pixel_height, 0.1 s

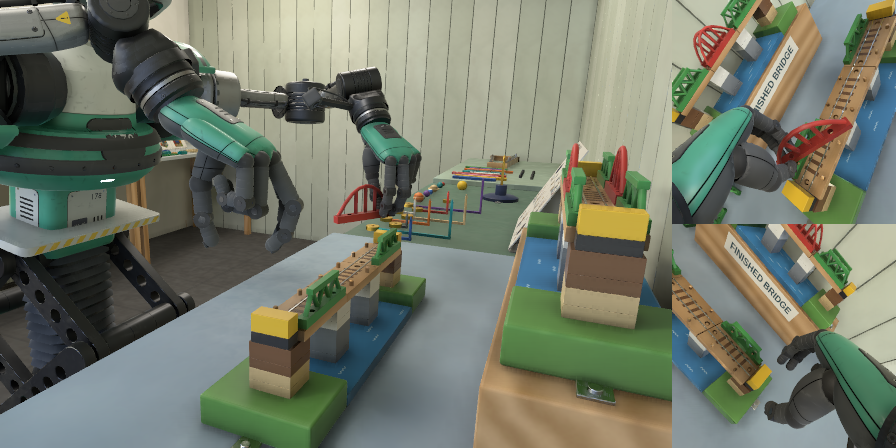R -89 127 474, 1 100 0, 99 -1 -12, 50, tips 15 14 125, 24 80 125, 6 79 125, -10 40 66, -22 39 60. L 81 157 778, 1 100 0, -51 1 86, 8, tips 15 -36 124, 24 -59 125, 6 -58 125, -10 -42 56, -22 -42 51. Base. Camera 331, 1 23 97, 100 -2 0

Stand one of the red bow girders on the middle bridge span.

R242234204500500500499t500500500i500499500m500500500r500500500l500500500 L380209175500480500492t501489497i499505498m500506497r500500500l501500500 B500500500
